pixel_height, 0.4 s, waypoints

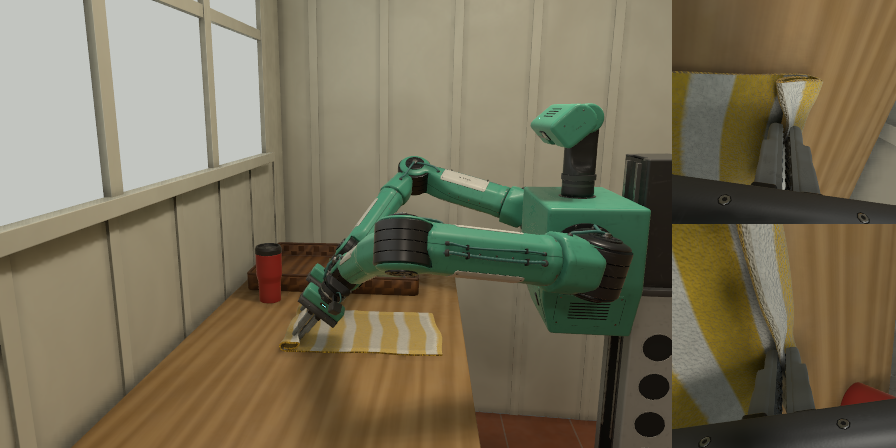R -91 551 1437, -63 78 6, -78 -63 6, 5. L -101 553 1275, -62 78 6, -78 -62 7, 4. Base. Camera 585, 0 21 98, 100 1 0

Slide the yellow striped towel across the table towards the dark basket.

R308309029500499507495 L301334026501500507496 B500500500
